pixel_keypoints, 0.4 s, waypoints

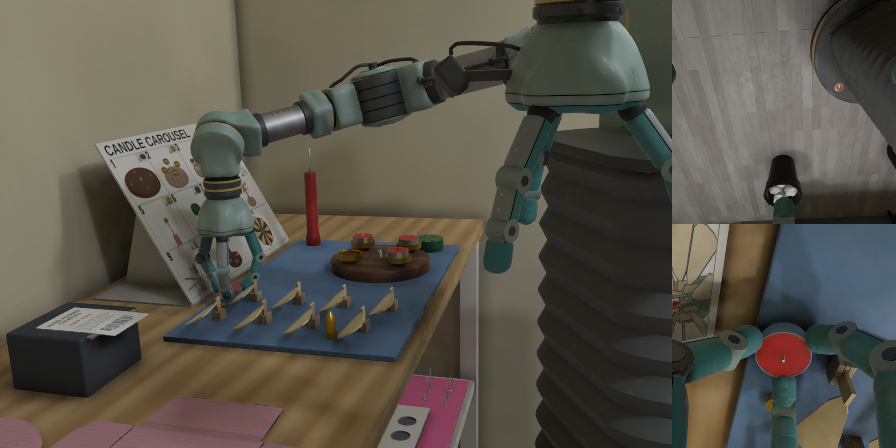R -172 101 1188, 4 97 23, 85 8 -52, 33, tips 0 -25 146, 21 12 146, -20 12 146. L 173 6 537, 4 97 23, -15 -22 96, 142, tips 0 82 147, 71 -41 147, -71 -41 147. Base. Camera 389, -4 -97 -23

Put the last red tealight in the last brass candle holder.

R412438507408544504427547511t500508497i489494496m512494495 L737262499688477499790555499 B500501501
